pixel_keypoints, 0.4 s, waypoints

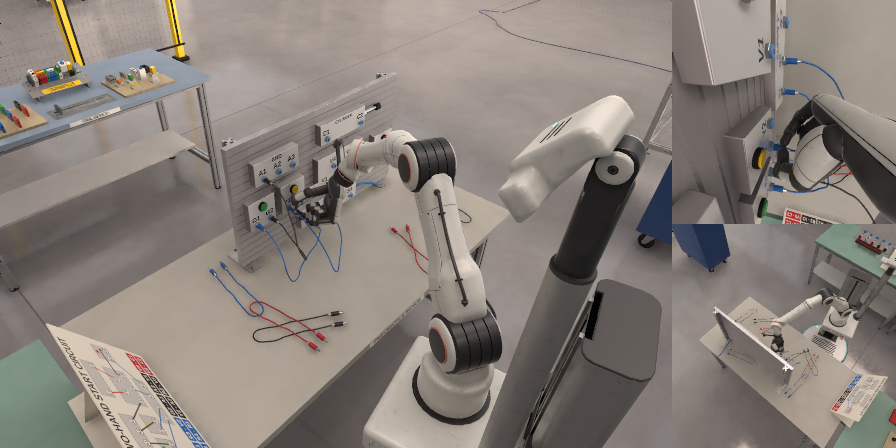R -135 -37 1502, -94 34 7, 28 63 73, 0, tips 24 51 155, 27 78 158, 9 64 89, -14 61 79, -31 60 72. Base. Camera 1093, 1 -78 -63

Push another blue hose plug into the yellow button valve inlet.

R492461500454477498457486502t500492500i499510499m500499505r500498504l500499502 B500500500
